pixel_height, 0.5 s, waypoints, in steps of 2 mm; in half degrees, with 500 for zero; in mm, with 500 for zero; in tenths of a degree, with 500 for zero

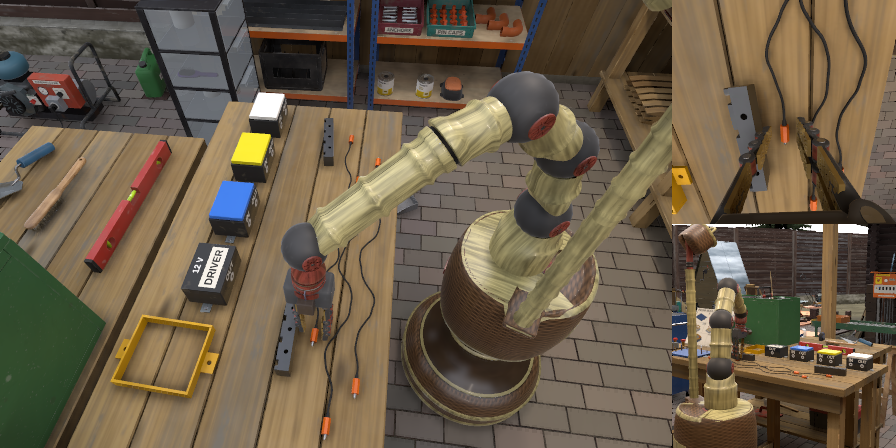R -70 858 371, -1 100 -8, 99 0 -15, 40. Base. Camera 1776, -2 80 60, 100 2 0

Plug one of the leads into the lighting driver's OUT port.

R313327453501500500460 B500500500
